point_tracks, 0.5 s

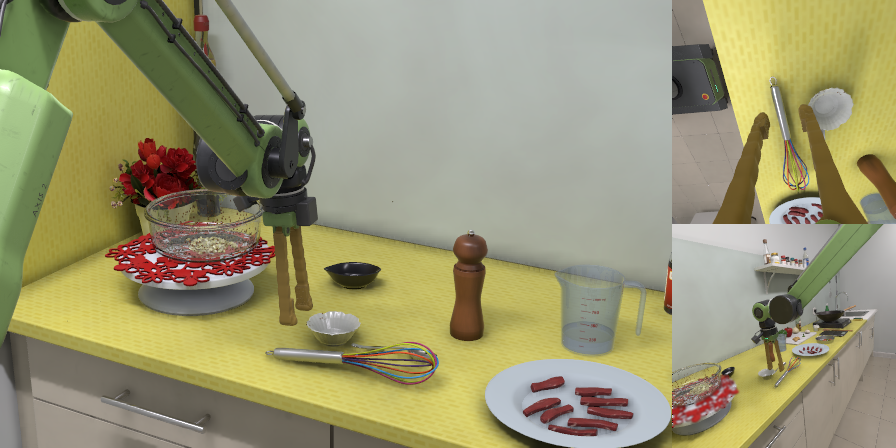R -60 125 1628, 9 95 31, 37 -32 87, 43. Camera 1631, 0 -94 -34
0: (286.2, 230.5, 1.591)
1: (286.0, 314.8, 1.600)
2: (303.1, 298.6, 1.655)

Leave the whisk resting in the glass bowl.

0: (274.6, 235.6, 1.589)
1: (280.5, 320.0, 1.595)
2: (297.6, 303.9, 1.649)
